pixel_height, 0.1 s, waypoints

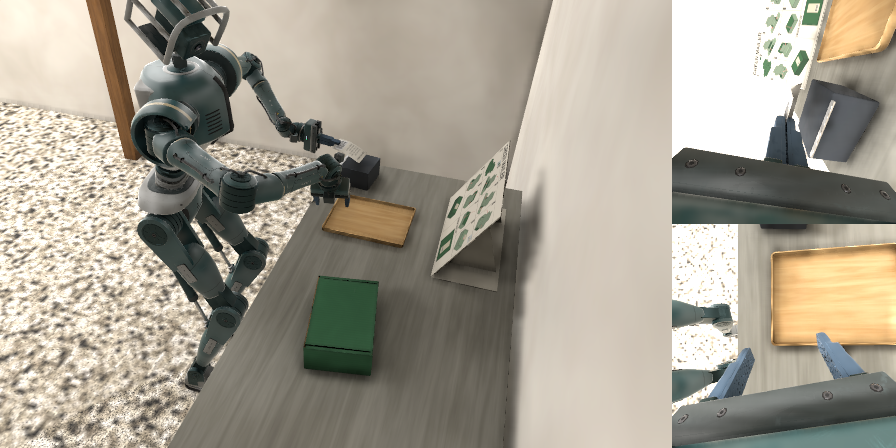R 10 1005 1391, 7 88 46, 99 -2 -12, 80. L 24 1000 1741, 91 7 -41, -5 100 4, 0. Base. Camera 1136, 1 62 79, 100 -2 0

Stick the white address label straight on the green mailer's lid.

R331201131500500500500 L335142136500500500501 B502472500
